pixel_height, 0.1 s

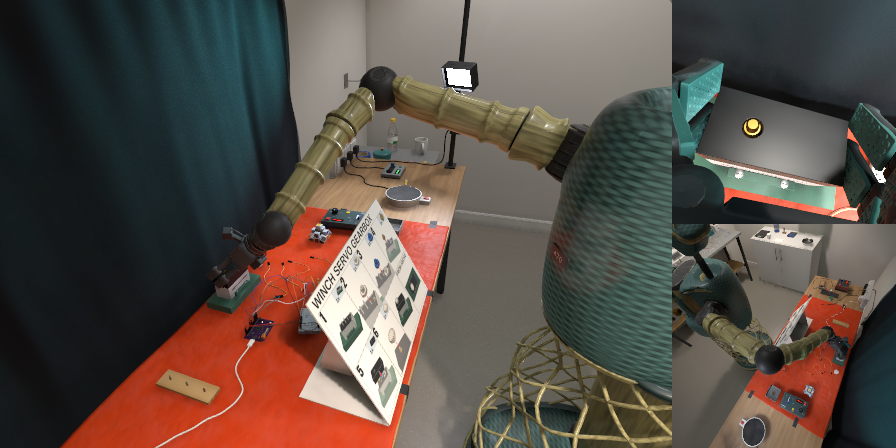R -331 613 849, -69 67 27, 36 0 93, 93. Base. Camera 701, -2 50 87, 100 5 0

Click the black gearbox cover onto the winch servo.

R227271074500500499488 B500500500
